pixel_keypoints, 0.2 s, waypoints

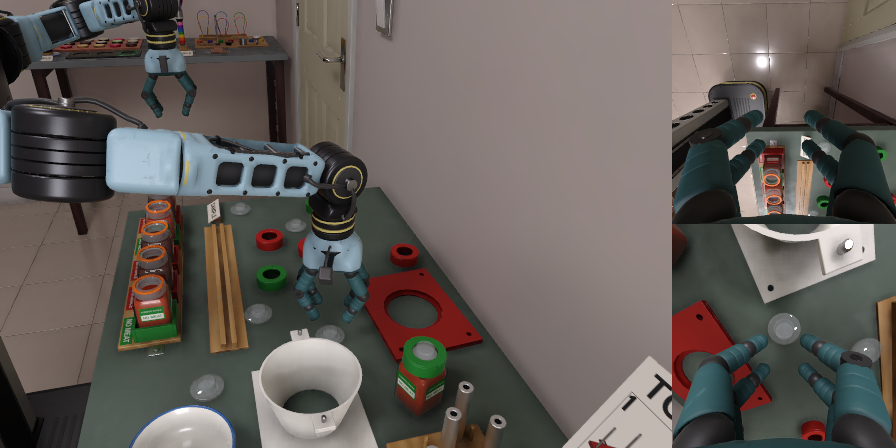R -6 124 749, -2 86 50, -99 -6 8, 32, tips 19 -24 131, 19 24 131, -19 24 131, -19 -24 132. L -372 -263 1120, -2 86 51, 97 -10 20, 42, tips 19 29 131, 19 -30 131, -19 -29 131, -19 29 131. Base. Camera 538, 2 -86 -51

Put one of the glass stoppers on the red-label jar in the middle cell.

R496538515507637514483634512t500505498i500492498m500492498r500507497 L328245500350325499325328501t500500500i500500500m500499500r500500500 B500500500
